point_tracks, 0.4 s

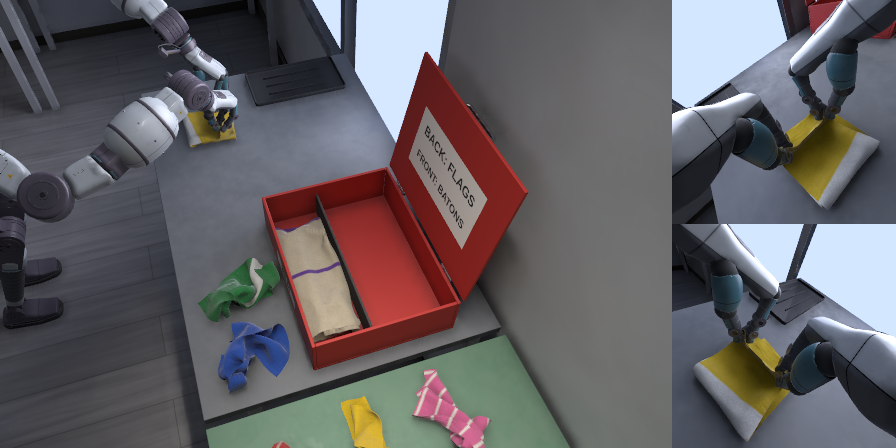R -355 -304 1786, -18 53 83, 74 -47 47, 0, tips 21 45 154, 30 64 155, 6 62 155. L -391 -387 1850, -8 76 65, -100 -9 -2, 0, tips 21 -45 155, 30 -64 155, 6 -62 154. Base. Camera 1254, 0 -63 -78
0: (219.1, 95.1, 1.687)
1: (215.6, 124.4, 1.781)
2: (221.1, 121.8, 1.791)
3: (0.021, 0.045, 0.154)
4: (0.030, 0.064, 0.155)
5: (0.006, 0.062, 0.155)
10: (208.8, 64.9, 1.772)
11: (207.8, 100.1, 1.850)
12: (214.1, 100.7, 1.850)
13: (0.021, -0.045, 0.155)
14: (0.030, -0.064, 0.155)
15: (0.006, -0.062, 0.154)
base: (0.000, 0.000, 0.000)

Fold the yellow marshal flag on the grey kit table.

0: (223.4, 95.6, 1.695)
1: (217.4, 125.2, 1.786)
2: (223.0, 123.0, 1.796)
3: (0.022, 0.059, 0.150)
4: (0.029, 0.055, 0.152)
5: (0.007, 0.057, 0.153)
10: (213.3, 66.3, 1.780)
11: (209.4, 101.0, 1.855)
12: (215.7, 101.9, 1.856)
13: (0.022, -0.060, 0.150)
14: (0.029, -0.055, 0.152)
15: (0.007, -0.059, 0.153)
